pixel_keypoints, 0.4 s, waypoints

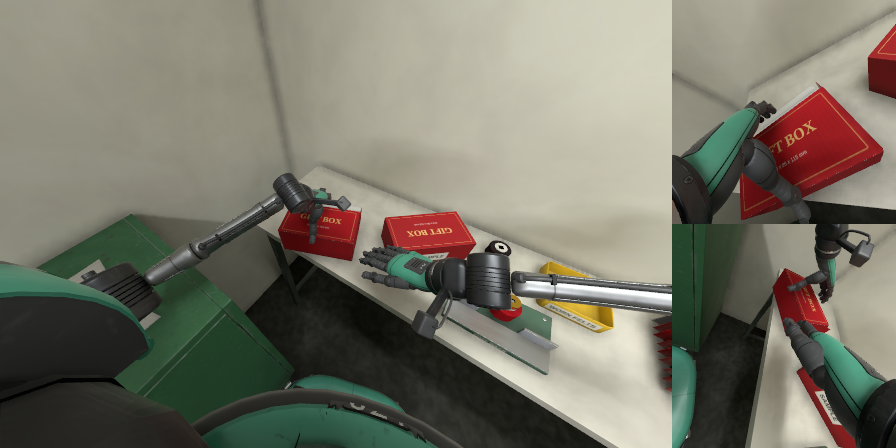R 131 151 498, 2 66 75, -63 -58 52, 30, tips 55 104 74, 27 143 97, 5 154 102, -17 145 97, -40 123 85. L -45 -7 657, 2 66 75, -23 74 -64, 96, tips 15 33 110, 21 -127 110, 4 -128 111, -13 -127 108, -29 -121 89. Base. Head 15 45. Camera 1354, -2 -66 -75

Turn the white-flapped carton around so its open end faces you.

R569557500565610504550589497t500500500i500500501m500500500r500500500l500500500 L480454517478522515489479514t500489508i500513510m500513510r500513510l501514512 B500500500
